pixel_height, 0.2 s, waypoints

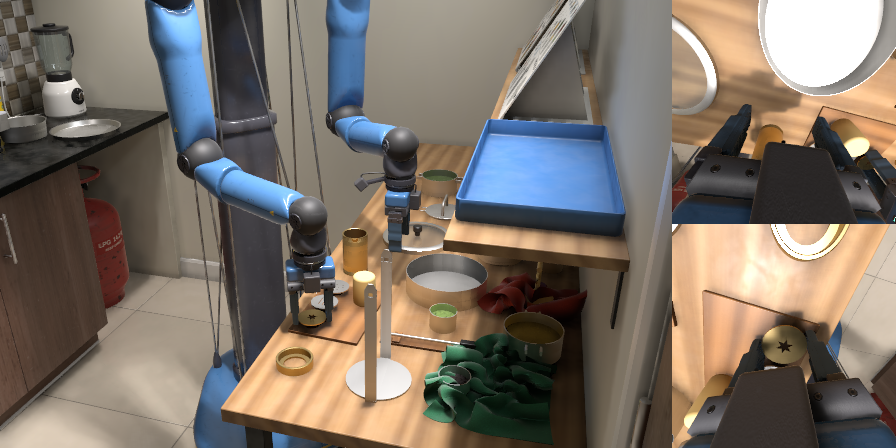R -66 710 1133, 0 100 0, -99 0 -13, 58. L 131 635 1338, 0 100 0, -28 0 -96, 85. Base. Camera 740, -1 41 91, 100 2 0

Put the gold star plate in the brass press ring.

R310310043500499500490 L398237105 B500500500
